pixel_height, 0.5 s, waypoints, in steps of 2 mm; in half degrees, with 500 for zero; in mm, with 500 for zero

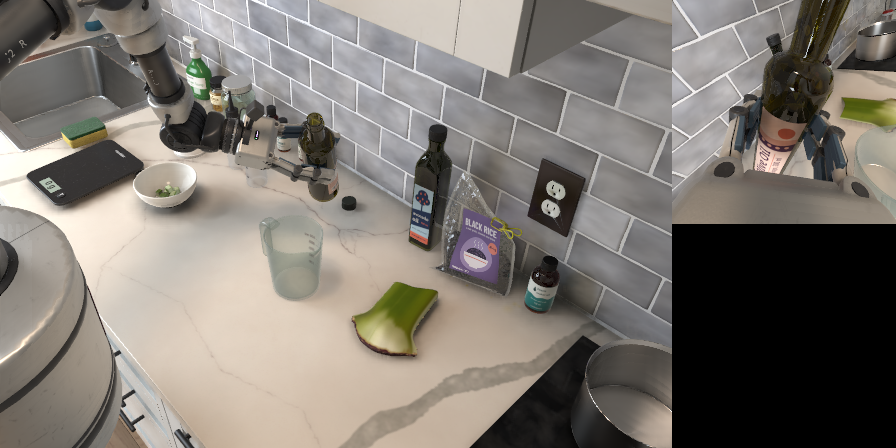R -23 625 935, 96 27 1, -14 51 -85, 60. Camera 1738, 0 64 77, 100 0 0

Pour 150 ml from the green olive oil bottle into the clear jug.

R307167539543499498490
